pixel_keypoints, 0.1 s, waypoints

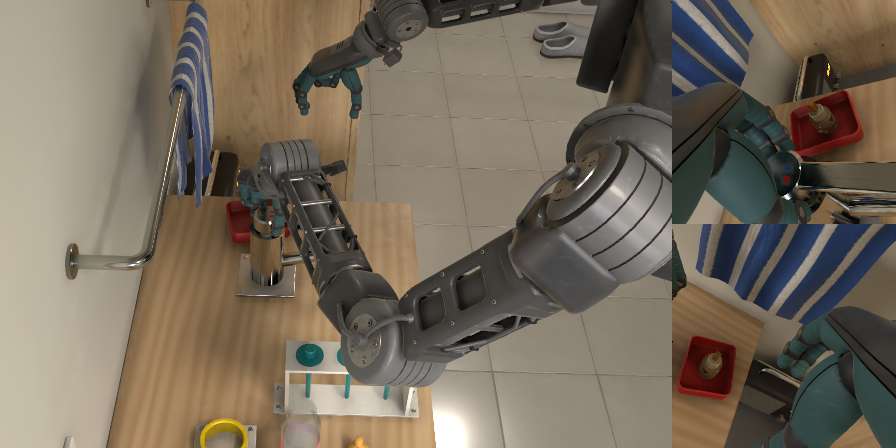R -11 -200 1563, -5 73 68, -99 -13 7, 70, tips 15 4 125, 24 89 125, 6 89 125, -10 40 66. L -113 -11 1487, -5 73 68, 48 62 -62, 43, tips 16 -17 124, 24 -74 125, 7 -75 126, -10 -43 56. Base. Camera 1155, 5 -73 -68

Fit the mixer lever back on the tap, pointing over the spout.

R496238500517331500469322500t500500500i500501500m500501500r500500500 L431404500442511496421466503t500513500i500486500m500488500r500502504 B500500500
